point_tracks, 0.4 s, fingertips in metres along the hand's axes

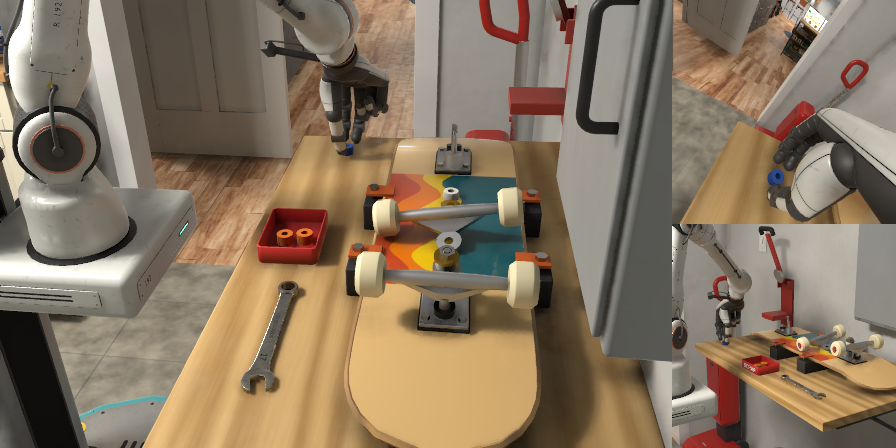R 19 -166 1373, 4 86 50, 33 -49 81, 33, tips 21 39 177, 34 94 178, 9 94 178, -14 57 94, -30 55 84. Base. Camera 573, -4 -87 -50
0: (342.9, 76.7, 1.312)
1: (340.3, 142.4, 1.351)
2: (349.2, 131.6, 1.394)
3 thumb: (0.021, 0.039, 0.177)
4 index: (0.034, 0.094, 0.178)
5 middle: (0.009, 0.094, 0.178)
6 ring: (-0.014, 0.057, 0.094)
7 little: (-0.030, 0.055, 0.084)
base: (0.000, 0.000, 0.000)

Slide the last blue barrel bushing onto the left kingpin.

0: (343.1, 83.4, 1.318)
1: (340.5, 148.7, 1.357)
2: (349.5, 137.7, 1.401)
7 little: (-0.029, 0.055, 0.084)
